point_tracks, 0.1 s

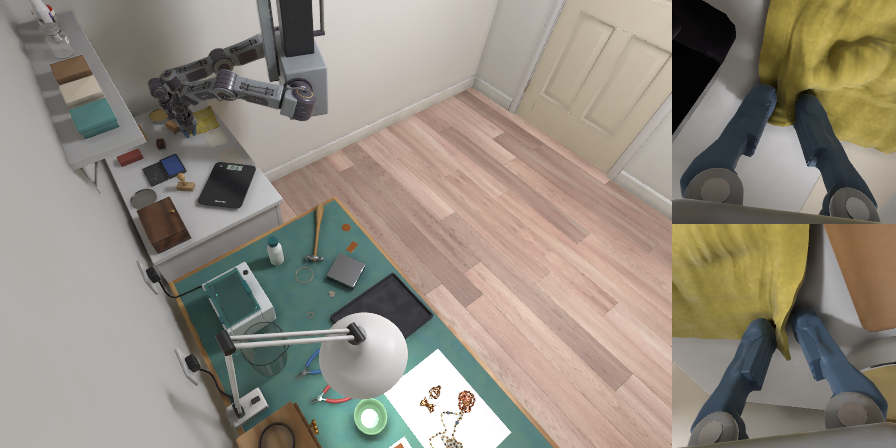R -693 -478 1729, 15 39 91, -80 59 -12, 11. L -623 -388 1664, -11 44 89, 83 -46 33, 12. Base. Camera 1182, -1 -59 -81
0: (164.3, 97.0, 1.620)
1: (182.1, 113.5, 1.731)
2: (176.2, 117.4, 1.727)
10: (182.7, 112.9, 1.557)
11: (192.9, 131.0, 1.669)
12: (185.9, 133.8, 1.658)
base: (0.000, 0.000, 0.000)

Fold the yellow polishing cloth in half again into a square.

0: (164.4, 97.2, 1.621)
1: (182.4, 113.5, 1.732)
2: (176.1, 117.7, 1.728)
10: (182.6, 113.5, 1.558)
11: (192.9, 131.6, 1.670)
12: (185.8, 134.4, 1.660)
